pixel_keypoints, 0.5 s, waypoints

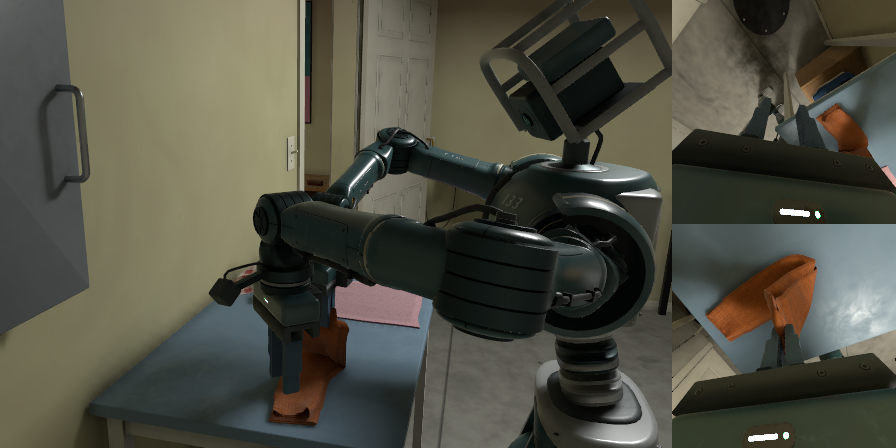R -19 175 1063, -3 95 32, 39 -28 88, 6. L -67 194 737, -3 97 25, -44 -24 86, 36. Base. Camera 561, 2 -97 -25

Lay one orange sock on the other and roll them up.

R466612461464708464468693470 L448593500 B500500500
